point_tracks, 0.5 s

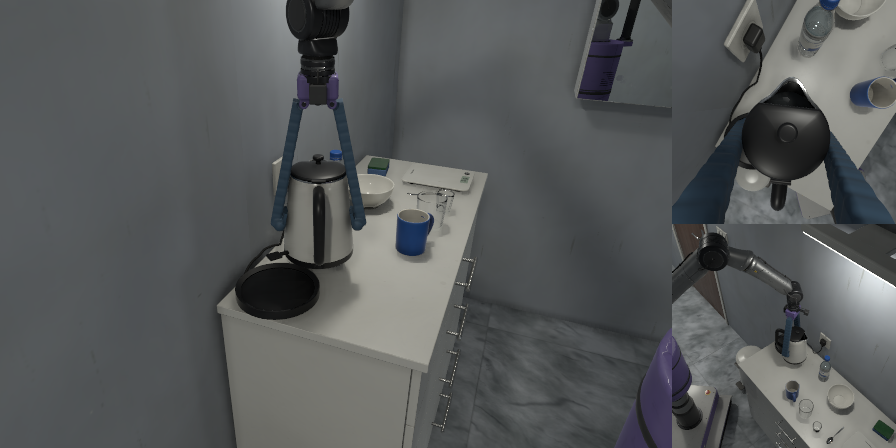R -37 -9 1039, -1 88 47, 100 -1 4, 140. Camera 630, 2 -88 -47
0: (317.4, 167.0, 0.982)
1: (280.4, 219.3, 1.036)
2: (354.7, 218.8, 1.042)

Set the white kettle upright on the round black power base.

0: (281.4, 181.2, 0.914)
1: (250.2, 239.7, 0.956)
2: (315.8, 232.9, 0.984)
